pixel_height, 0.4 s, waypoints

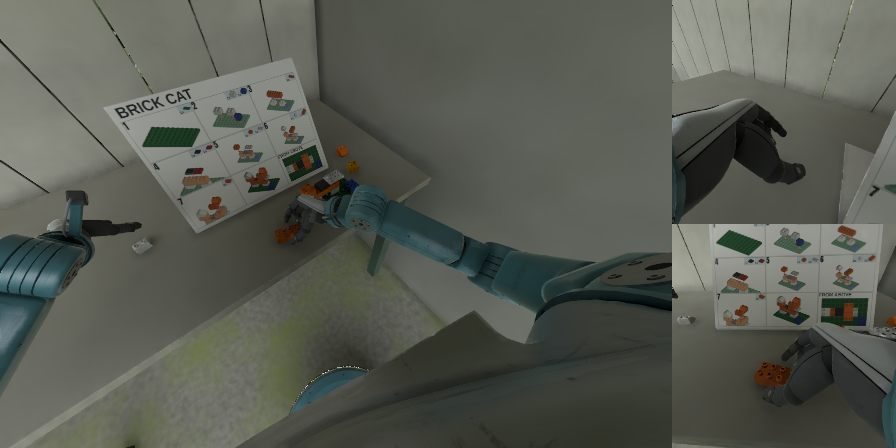R -113 458 312, -62 74 -24, -36 0 93, 33, tips 15 13 125, 15 80 126, 7 44 74. L -463 390 276, 8 72 69, 99 -2 -10, 34, tips 15 -13 124, 15 -80 125, 7 -44 74. Base. Camera 486, 0 81 58, 100 0 0

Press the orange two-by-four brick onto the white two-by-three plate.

R289230019500499500500t500500500i500500500m500500500 L118224097500500500501t501500500i500499500m500500500 B500500500
